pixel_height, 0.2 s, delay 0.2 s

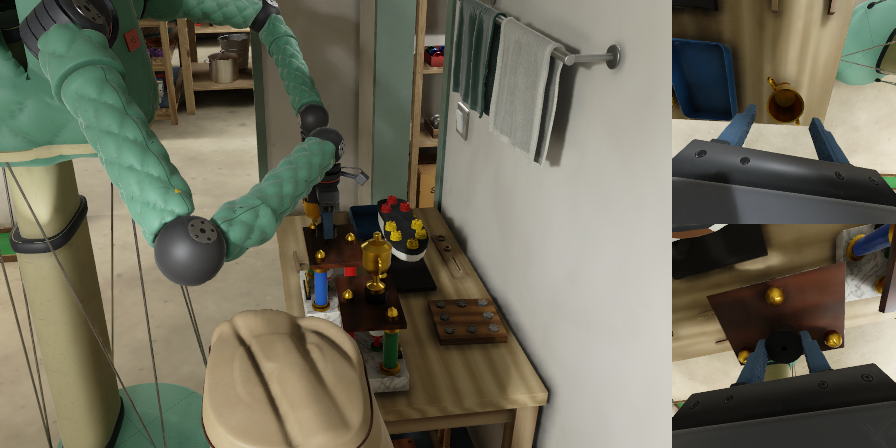R -25 767 1441, 1 100 1, 14 1 -99, 45. L -66 839 1836, 0 100 0, -100 0 3, 74. Base. Camera 980, 0 46 89, 100 0 0

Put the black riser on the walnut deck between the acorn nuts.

R327227213500500500490 L313186141 B500500500
